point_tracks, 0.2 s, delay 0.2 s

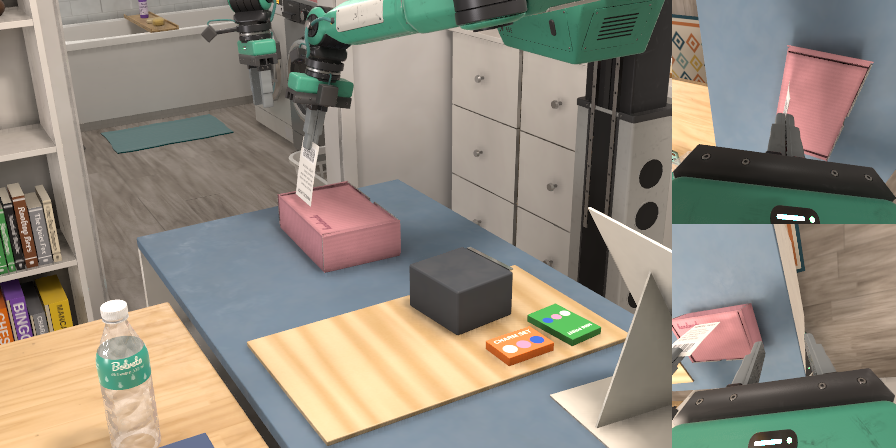R -148 -251 1745, 10 96 27, -38 -22 90, 53. L -46 -150 1578, -18 94 29, 90 4 43, 0. Base. Camera 676, -5 -92 -39
0: (254.5, 38.9, 1.712)
1: (267.6, 100.6, 1.712)
2: (256.6, 97.5, 1.777)
10: (321.2, 76.6, 1.544)
11: (314.6, 141.8, 1.583)
12: (304.7, 140.9, 1.574)
base: (0.000, 0.000, 0.000)

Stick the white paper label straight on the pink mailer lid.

0: (254.5, 39.0, 1.712)
1: (267.6, 100.7, 1.712)
2: (256.5, 97.6, 1.777)
10: (329.3, 92.4, 1.564)
11: (322.8, 156.5, 1.603)
12: (312.9, 155.7, 1.594)
